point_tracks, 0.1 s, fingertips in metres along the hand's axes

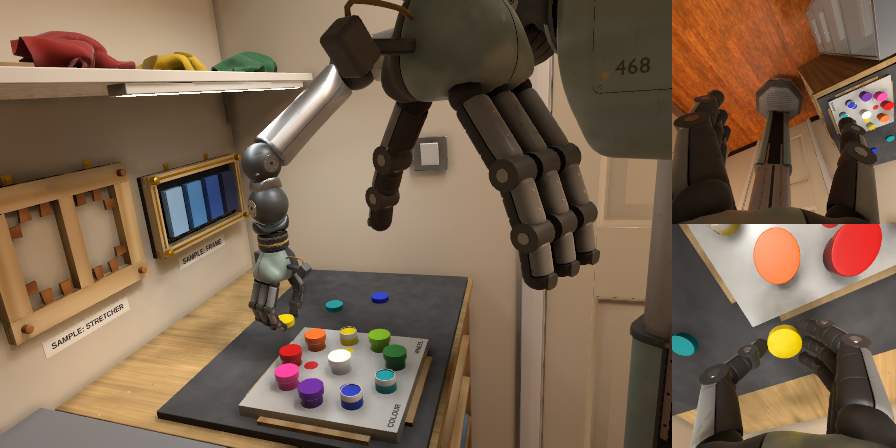R -106 187 937, 10 96 27, -64 26 -72, 38, tips 0 -28 145, 23 24 146, 0 28 147, -23 24 146. L 80 2 314, 10 96 27, -60 -16 79, 126, tips 0 76 145, 23 -74 147, 0 -74 147, -23 -74 147. Base. Camera 1357, -9 -96 -27
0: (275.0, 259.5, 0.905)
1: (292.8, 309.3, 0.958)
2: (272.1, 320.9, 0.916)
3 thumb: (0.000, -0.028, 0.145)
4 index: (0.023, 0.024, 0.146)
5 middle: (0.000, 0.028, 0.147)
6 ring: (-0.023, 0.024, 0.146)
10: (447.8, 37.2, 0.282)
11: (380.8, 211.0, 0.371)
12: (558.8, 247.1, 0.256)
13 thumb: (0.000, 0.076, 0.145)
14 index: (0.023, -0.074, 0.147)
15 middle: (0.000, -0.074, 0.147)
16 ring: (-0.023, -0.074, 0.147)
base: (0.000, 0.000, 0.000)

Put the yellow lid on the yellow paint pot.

0: (292.5, 254.2, 0.889)
1: (306.3, 306.5, 0.938)
2: (293.9, 315.6, 0.904)
3 thumb: (0.000, -0.021, 0.144)
4 index: (0.023, 0.022, 0.146)
5 middle: (0.000, 0.022, 0.146)
6 ring: (-0.023, 0.023, 0.146)
10: (447.4, 37.7, 0.282)
11: (380.2, 211.4, 0.371)
12: (558.1, 247.8, 0.256)
